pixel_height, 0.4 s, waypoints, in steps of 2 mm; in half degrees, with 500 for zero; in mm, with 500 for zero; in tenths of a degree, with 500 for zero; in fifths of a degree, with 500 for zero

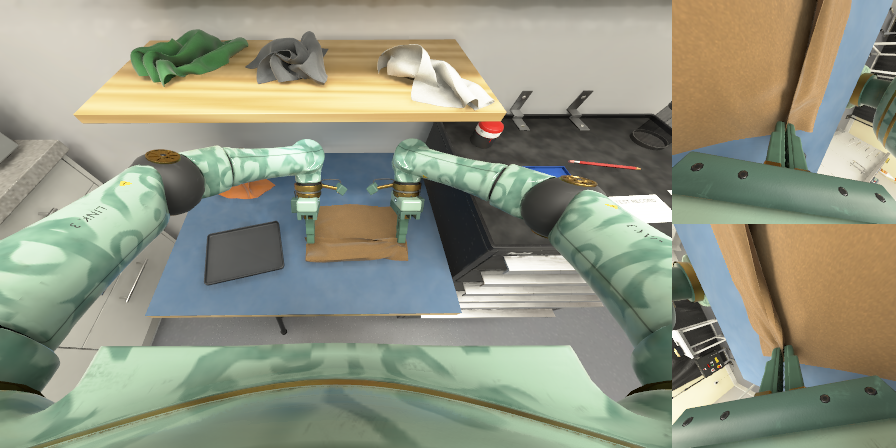R 178 542 294, 1 81 -59, 0 59 81, 5. L -69 542 293, 0 81 -59, 0 -59 -81, 2. Base. Head 0 58. Camera 1382, 0 85 53, 100 0 0

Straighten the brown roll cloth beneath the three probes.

R401234425501500500520 L310234425501500500523 B500500500
